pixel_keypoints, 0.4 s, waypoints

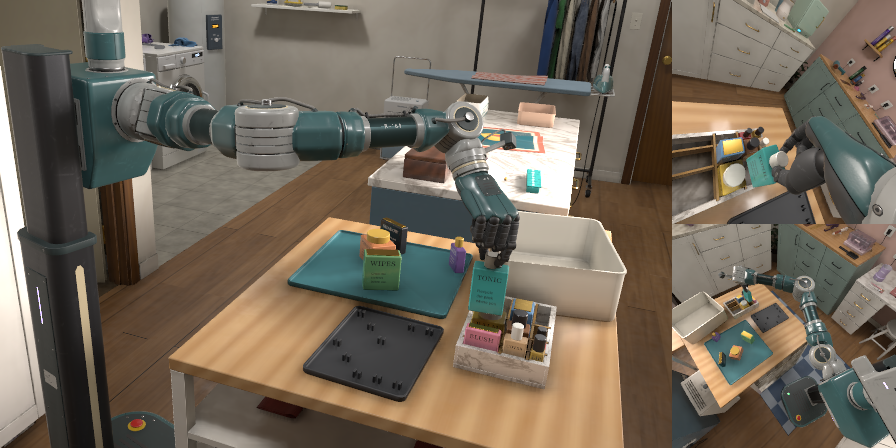R 258 54 1050, -2 94 35, 45 32 -83, 9, tips 15 30 124, 16 63 125, 7 44 63, -10 42 56, -22 41 51. Base. Camera 618, 4 -93 -37

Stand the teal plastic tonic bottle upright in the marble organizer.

R664450493652550490661557496t502517495i503484494m500500501r501499501l501499501 B500500500
